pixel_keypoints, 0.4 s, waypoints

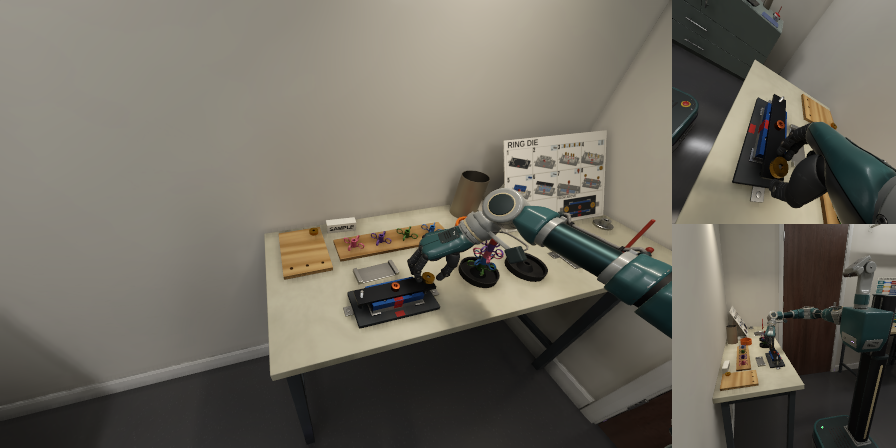R 226 125 611, -3 77 63, -100 -6 3, 35, tips 15 21 124, 24 71 126, 6 71 126, -10 40 66, -21 39 59. Base. Head -11 38. Camera 552, 0 -79 -62

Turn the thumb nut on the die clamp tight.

R606520502597569517585580484t501510499i500492499m500493499r500500500l500500500 B500500501 E501500
